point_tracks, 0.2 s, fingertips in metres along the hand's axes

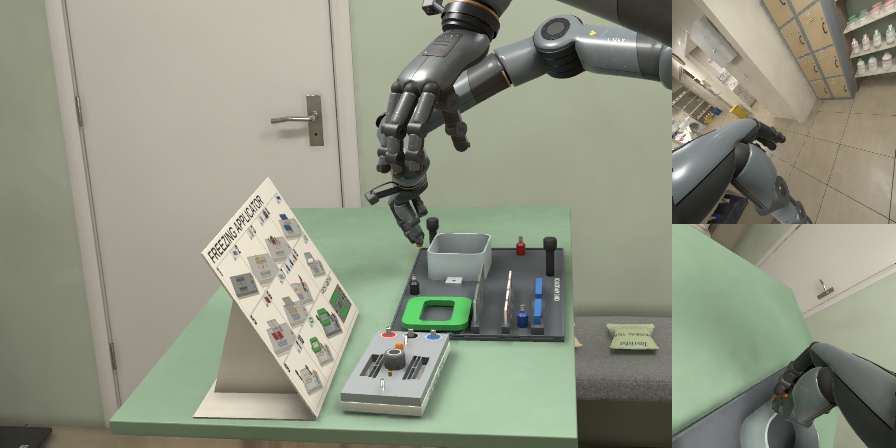R 158 24 2124, 38 85 36, -27 -27 93, 2, tips 17 36 123, 24 53 124, 6 56 125, -13 42 57. L 103 -82 1211, 7 95 30, 71 -25 66, 96, tips 17 13 122, 29 -106 123, 6 -107 125, -18 -107 121. Camera 748, -7 -95 -29
0: (393.3, 182.2, 2.081)
1: (417.0, 236.5, 2.113)
2: (413.2, 233.4, 2.134)
3 thumb: (0.017, 0.036, 0.123)
4 index: (0.024, 0.053, 0.124)
5 middle: (0.006, 0.056, 0.125)
6 ring: (-0.013, 0.042, 0.057)
10: (422.1, 43.6, 1.175)
11: (459.3, 140.0, 1.249)
12: (391.8, 161.5, 1.173)
13 thumb: (0.017, 0.013, 0.122)
14 index: (0.029, -0.106, 0.123)
15 middle: (0.006, -0.107, 0.125)
16 ring: (-0.018, -0.107, 0.121)

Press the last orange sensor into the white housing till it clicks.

0: (392.3, 179.2, 2.033)
1: (415.1, 234.8, 2.069)
2: (410.6, 232.2, 2.087)
3 thumb: (0.019, 0.049, 0.119)
4 index: (0.023, 0.047, 0.122)
5 middle: (0.006, 0.049, 0.122)
6 ring: (-0.013, 0.041, 0.058)
10: (422.7, 43.6, 1.174)
11: (459.9, 140.1, 1.248)
12: (392.3, 161.6, 1.172)
